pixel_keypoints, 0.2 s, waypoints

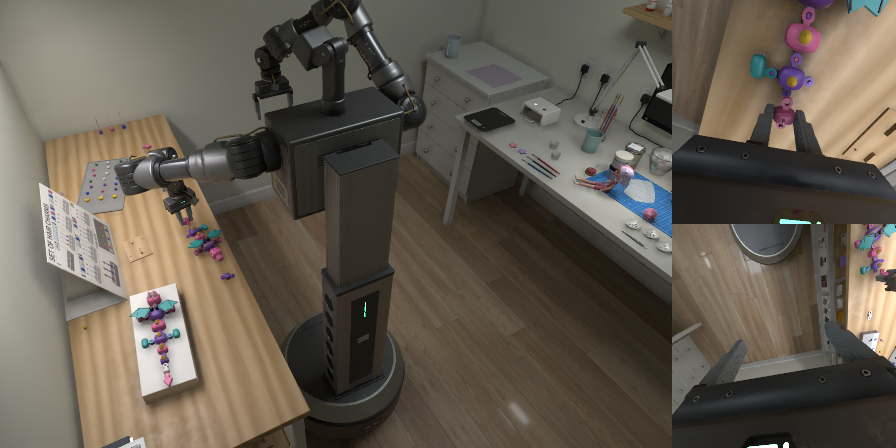R -220 -401 1737, 0 74 68, -89 31 -33, 110. L -579 -16 1869, 0 73 68, -72 47 -50, 28. Base. Camera 1299, 0 -73 -68

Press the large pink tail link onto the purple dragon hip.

R435285500 L344459504349497508353494500
